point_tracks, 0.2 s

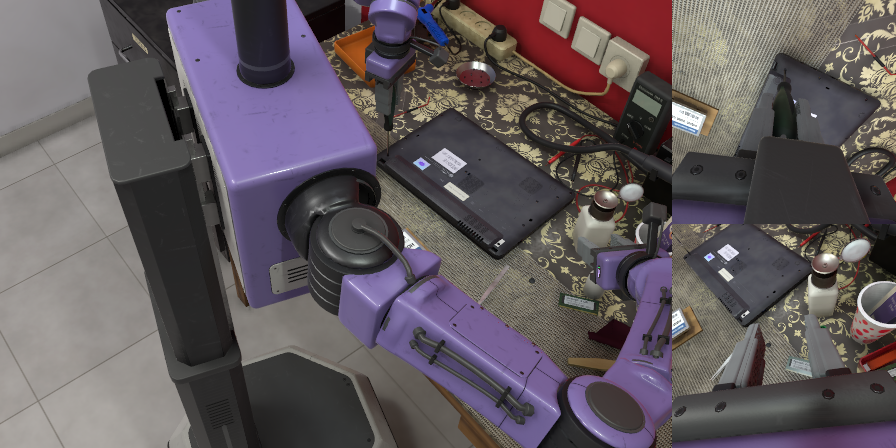R 410 34 1150, -8 -27 96, 99 -9 6, 42. L 98 -228 1384, 0 63 77, 57 -64 52, 23. Base. Camera 1096, -1 -63 -78
0: (635.6, 270.7, 1.035)
1: (579.7, 246.8, 1.148)
2: (618.6, 243.3, 1.152)
10: (390.8, 48.7, 1.291)
11: (393.4, 94.7, 1.395)
12: (381.1, 107.5, 1.373)
base: (0.000, 0.000, 0.000)

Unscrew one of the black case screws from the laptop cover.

0: (635.9, 270.4, 1.035)
1: (580.0, 246.5, 1.148)
2: (618.8, 243.1, 1.152)
10: (391.2, 51.6, 1.291)
11: (386.9, 100.1, 1.391)
12: (388.8, 107.4, 1.378)
